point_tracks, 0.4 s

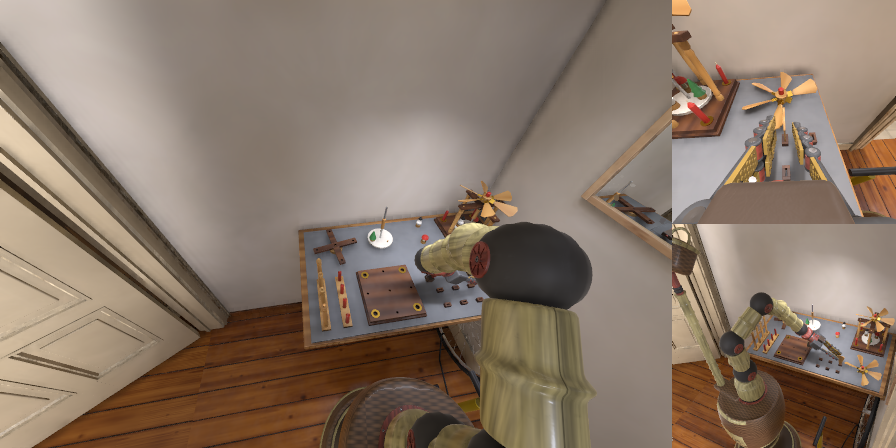R 506 192 823, 81 29 51, 15 74 -66, 26. Base. Camera 825, 0 -69 -72
0: (455.3, 269.1, 0.761)
1: (469.3, 269.7, 0.838)
2: (476.3, 280.9, 0.807)
base: (0.000, 0.000, 0.000)

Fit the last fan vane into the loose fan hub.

0: (455.3, 269.2, 0.762)
1: (471.2, 272.8, 0.830)
2: (474.3, 277.7, 0.816)
